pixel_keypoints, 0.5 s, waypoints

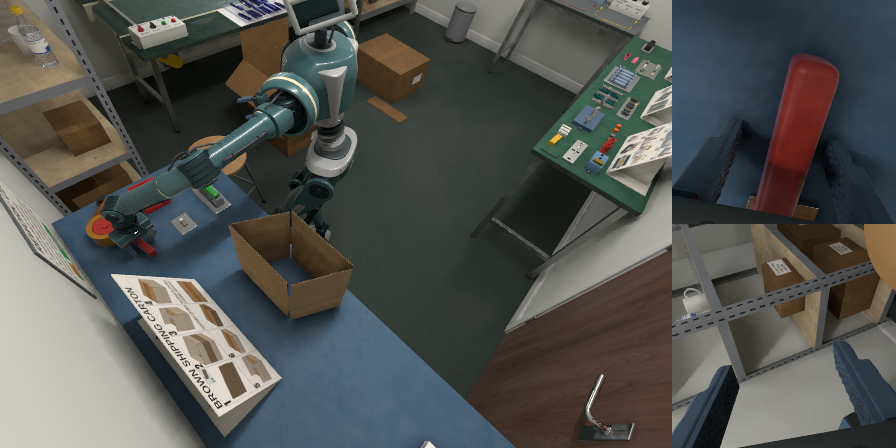R -394 -497 1397, -94 -5 33, 23 63 74, 70. L -647 74 1084, -12 56 82, -55 65 -52, 60. Base. Camera 1019, 11 -56 -82

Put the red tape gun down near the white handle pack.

R433324500 L293502500304536512311527488
